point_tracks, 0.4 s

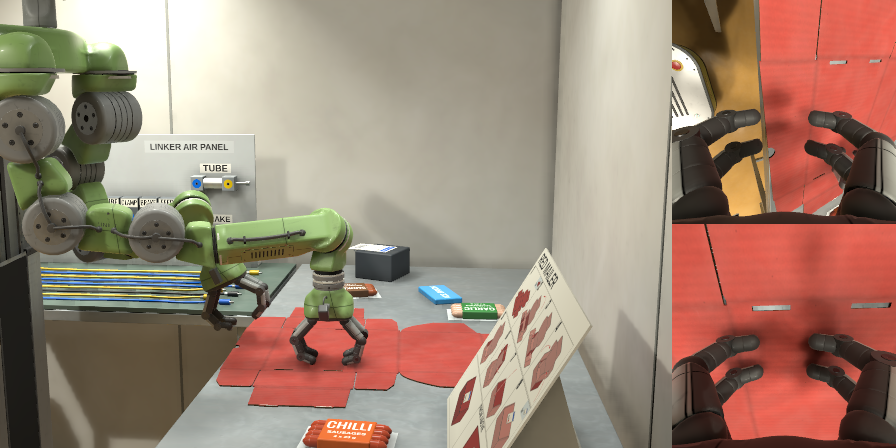R -11 264 1570, 2 98 17, -100 0 9, 47, tips 18 -31 130, 18 32 129, -18 32 129, -18 -31 130. L -186 204 1715, 43 90 10, 90 -40 -19, 47, tips 18 31 130, 18 -31 131, -18 -31 131, -18 31 131. Base. Camera 531, -1 -98 -17
0: (327.9, 300.9, 1.549)
1: (346.8, 362.4, 1.567)
2: (311.4, 361.9, 1.573)
3: (0.018, -0.031, 0.130)
4: (0.018, 0.032, 0.129)
5: (-0.018, 0.032, 0.129)
6: (-0.018, -0.031, 0.130)
10: (219.9, 269.9, 1.703)
11: (259.4, 315.5, 1.709)
12: (231.4, 327.6, 1.721)
13: (0.018, 0.031, 0.130)
14: (0.018, -0.031, 0.131)
15: (-0.018, -0.031, 0.131)
16: (-0.018, 0.031, 0.131)
base: (0.000, 0.000, 0.000)

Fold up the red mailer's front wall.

0: (326.9, 310.9, 1.552)
1: (345.1, 372.3, 1.570)
2: (309.9, 371.5, 1.575)
3: (0.018, -0.031, 0.131)
4: (0.018, 0.030, 0.133)
5: (-0.018, 0.030, 0.133)
6: (-0.018, -0.033, 0.133)
10: (223.8, 289.6, 1.709)
11: (264.7, 333.6, 1.714)
12: (237.2, 346.6, 1.727)
